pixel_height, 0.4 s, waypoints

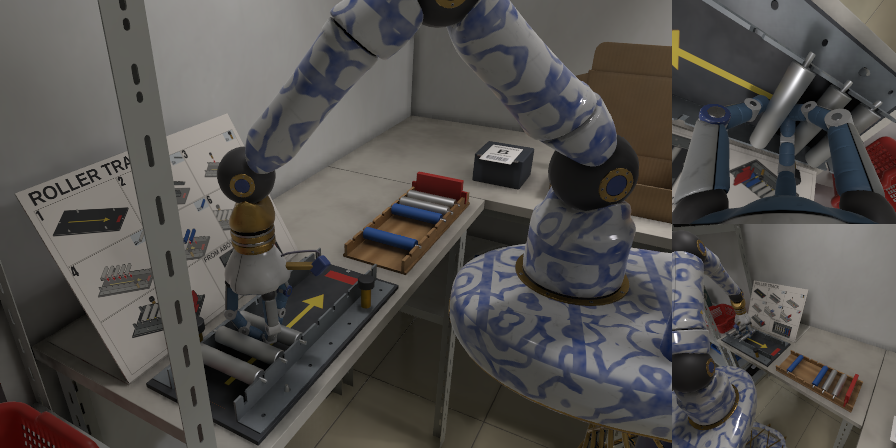R -116 524 661, 1 100 -1, -53 0 -85, 17, tips 0 -28 147, 9 8 142, -5 8 143. Base. Camera 562, -1 46 89, 100 2 0

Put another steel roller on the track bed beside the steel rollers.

R264330037500500500512t500493499i509504501m490504501 B500500500
